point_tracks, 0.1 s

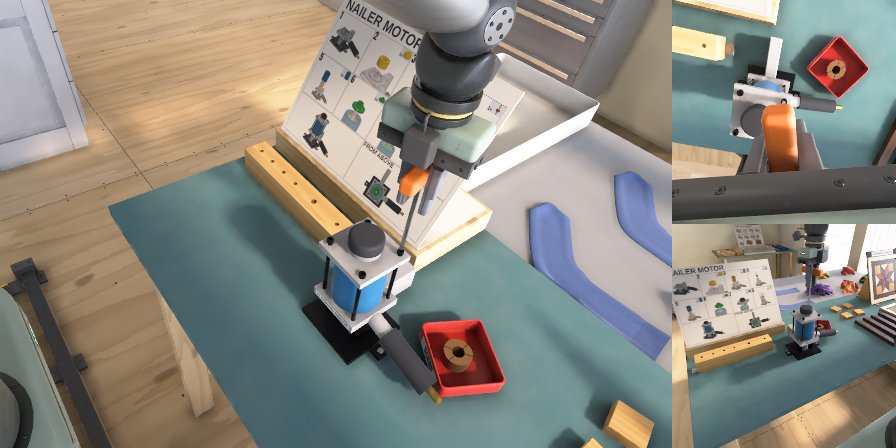R 96 -31 574, -9 70 71, 81 46 -35, 19. Camera 1474, 9 -70 -71
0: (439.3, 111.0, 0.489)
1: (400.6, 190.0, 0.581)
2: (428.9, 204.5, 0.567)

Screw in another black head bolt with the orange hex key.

0: (439.3, 110.9, 0.489)
1: (406.3, 196.0, 0.574)
2: (422.8, 198.3, 0.574)
